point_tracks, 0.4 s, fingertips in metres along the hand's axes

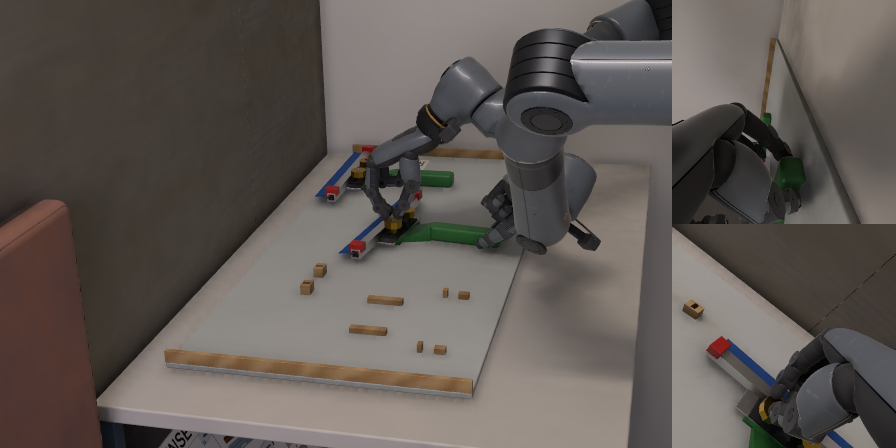R 86 -22 1692, 1 93 37, -95 -11 30, 1, tips 17 39 122, 24 57 124, 6 56 123, -13 40 65. L 227 16 1671, -58 58 57, -27 52 -81, 10, tips 15 -28 123, 25 -65 126, 6 -45 63, -14 -43 56. Camera 650, -5 -93 -36
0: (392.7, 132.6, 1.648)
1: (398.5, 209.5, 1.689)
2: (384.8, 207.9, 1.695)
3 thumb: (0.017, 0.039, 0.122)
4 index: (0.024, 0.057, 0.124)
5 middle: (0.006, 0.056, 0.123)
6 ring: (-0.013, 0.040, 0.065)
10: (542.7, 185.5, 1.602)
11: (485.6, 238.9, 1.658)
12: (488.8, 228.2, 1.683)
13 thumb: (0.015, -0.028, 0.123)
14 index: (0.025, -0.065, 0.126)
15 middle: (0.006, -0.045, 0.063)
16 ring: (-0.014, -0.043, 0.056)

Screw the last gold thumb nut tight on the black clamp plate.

0: (394.2, 131.3, 1.653)
1: (398.4, 207.6, 1.696)
2: (385.9, 208.7, 1.691)
3 thumb: (0.016, 0.036, 0.124)
4 index: (0.024, 0.058, 0.125)
5 middle: (0.006, 0.057, 0.125)
6 ring: (-0.013, 0.040, 0.067)
10: (542.2, 188.5, 1.604)
11: (485.9, 240.5, 1.663)
12: (488.1, 233.5, 1.680)
13 thumb: (0.020, -0.056, 0.113)
14 index: (0.023, -0.035, 0.112)
16 ring: (-0.013, -0.043, 0.056)
